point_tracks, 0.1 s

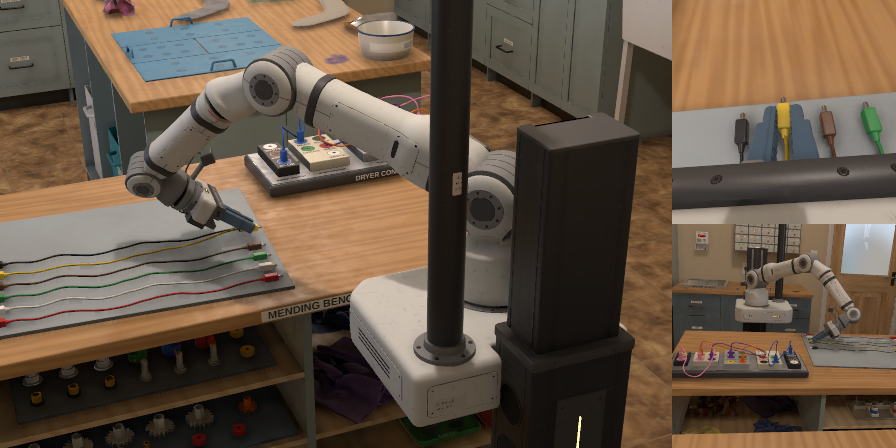R -173 1 2052, 79 41 45, 28 41 -87, 11. Base. Camera 937, -2 -90 -44
0: (193.1, 197.1, 1.998)
1: (244.1, 220.0, 2.065)
2: (247.4, 226.6, 2.038)
base: (0.000, 0.000, 0.000)

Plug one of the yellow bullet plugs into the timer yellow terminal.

0: (202.6, 171.0, 1.985)
1: (252.6, 200.8, 2.045)
2: (254.2, 204.9, 2.027)
